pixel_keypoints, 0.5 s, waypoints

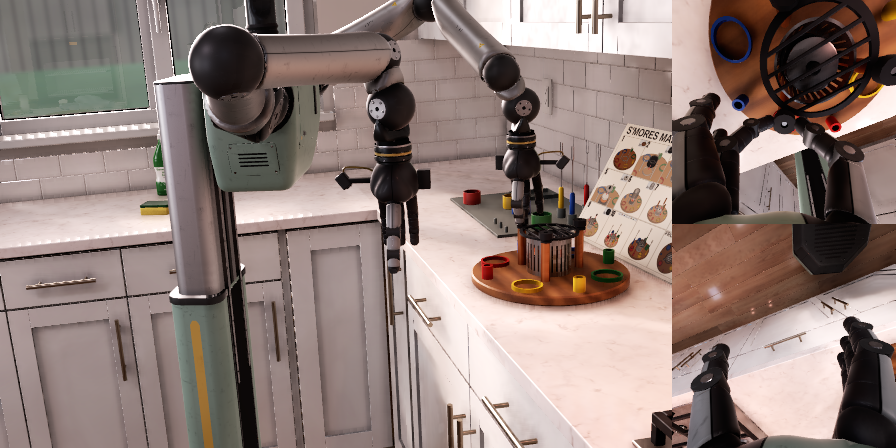R 101 41 1310, 6 96 26, 15 -26 95, 126, tips 0 -75 145, 23 74 147, 0 74 147, -23 74 147. L 395 -17 1699, 7 96 26, -41 27 -87, 21, tips 0 21 144, 23 -78 145, 0 -18 146, -23 -77 145. Base. Camera 573, -7 -96 -26

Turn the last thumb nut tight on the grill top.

R557429500556556500564517500t500500500i500500500m500500500r500500500 L683404500678487509690486491t500492497i500500500m500511497r500500500 B500500500
